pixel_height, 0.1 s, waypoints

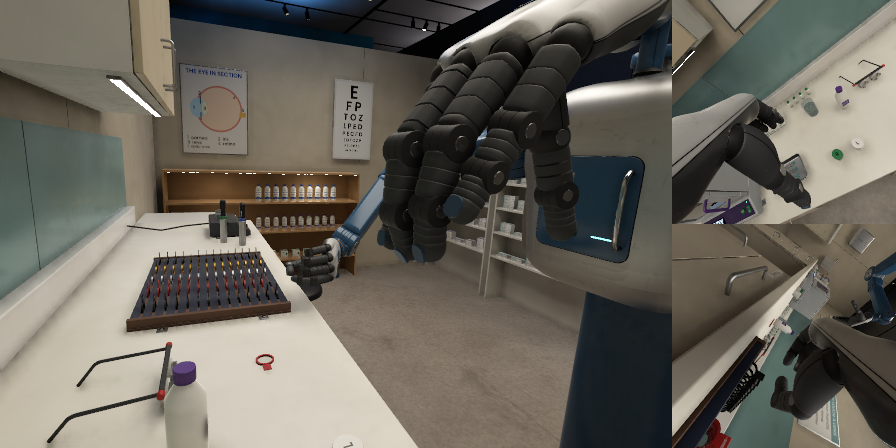R -122 333 954, -90 10 -43, 44 5 -90, 12, tips 24 43 155, 25 90 157, 9 62 105, -14 57 94, -30 55 84. L 124 49 279, 0 100 0, 94 0 35, 136, tips 21 16 175, 30 -149 177, 6 -149 178, -18 -150 173, -40 -147 146. Camera 421, 1 19 98, 100 -4 0

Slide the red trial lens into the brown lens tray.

R287274096506488487501t500500500i500500500m500500500r500500500l500500500 L487224372500500500500
